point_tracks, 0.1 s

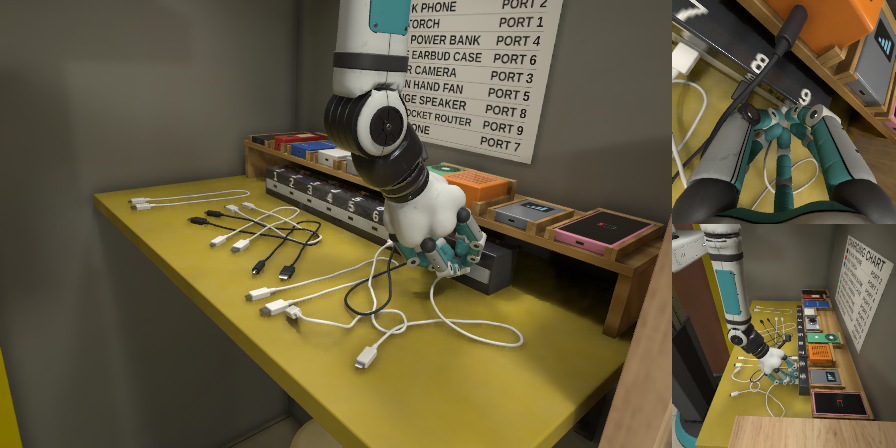R 162 47 638, 52 62 59, 40 43 -81, 12, tips 0 -16 147, 15 -5 147, 9 13 147, -7 9 143, -9 -4 142. Base. Camera 300, 5 -94 -34
0: (416.5, 200.4, 0.568)
1: (446.0, 251.3, 0.651)
2: (460.3, 262.9, 0.625)
3: (0.000, -0.016, 0.147)
4: (0.015, -0.005, 0.147)
5: (0.009, 0.013, 0.147)
6: (-0.007, 0.009, 0.143)
7: (-0.009, -0.004, 0.142)
base: (0.000, 0.000, 0.000)

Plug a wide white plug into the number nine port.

0: (414.6, 198.5, 0.565)
1: (444.0, 249.3, 0.650)
2: (459.6, 261.9, 0.621)
3: (0.000, -0.020, 0.147)
4: (0.019, -0.006, 0.147)
5: (0.011, 0.016, 0.147)
6: (-0.011, 0.007, 0.141)
7: (-0.013, -0.001, 0.142)
